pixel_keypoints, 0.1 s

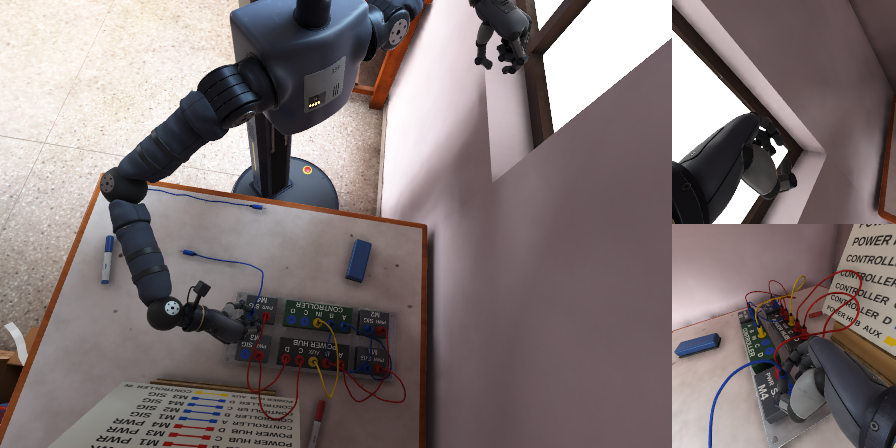R -215 230 925, 40 -16 90, 66 73 -16, 3, tips 18 34 106, 18 58 108, 7 45 63, -10 43 55, -22 42 51. L 328 -308 722, 17 69 71, -62 -49 62, 12, tips 17 -28 106, 17 -66 108, 6 -43 74, -10 -40 66, -21 -39 60. Base. Camera 1044, 16 -35 -92

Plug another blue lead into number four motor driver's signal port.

R387660513416627510419634512t500507497i501492495m500500500r500500500l501499501 L668175500651271503667277497t500500500i500500500m500500500r500500500l500500501 B500500500
